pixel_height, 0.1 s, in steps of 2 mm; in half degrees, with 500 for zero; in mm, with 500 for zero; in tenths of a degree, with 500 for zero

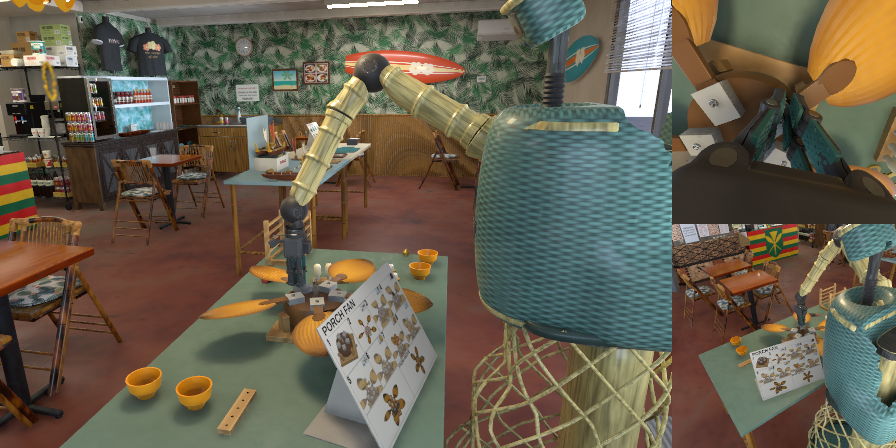R -137 597 1450, 0 100 -1, 25 1 97, 9. Base. Camera 1491, -1 27 96, 100 2 0

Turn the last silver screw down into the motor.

R297278446501555499491 B500500500
